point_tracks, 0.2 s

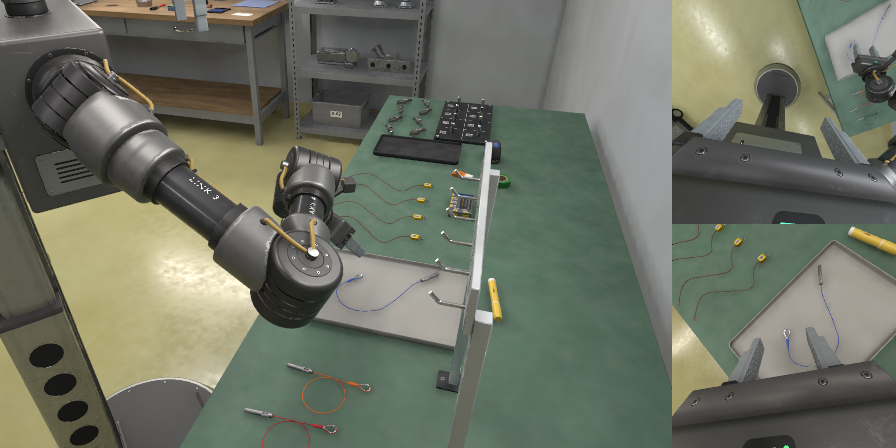R 25 41 1051, 48 45 76, 63 42 -65, 60. L -279 -393 961, 0 83 55, 54 47 -70, 110. Camera 735, 0 -83 -55
0: (318.1, 216.4, 0.960)
1: (334.7, 234.1, 1.077)
2: (359.4, 251.1, 1.026)
10: (178.6, -53.4, 0.894)
11: (201.6, 24.2, 0.915)
12: (178.7, 12.1, 1.006)

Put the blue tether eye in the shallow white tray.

0: (316.3, 211.8, 0.952)
1: (334.1, 229.2, 1.069)
2: (359.0, 246.0, 1.017)
10: (178.7, -53.2, 0.894)
11: (201.7, 24.3, 0.915)
12: (178.9, 12.2, 1.006)
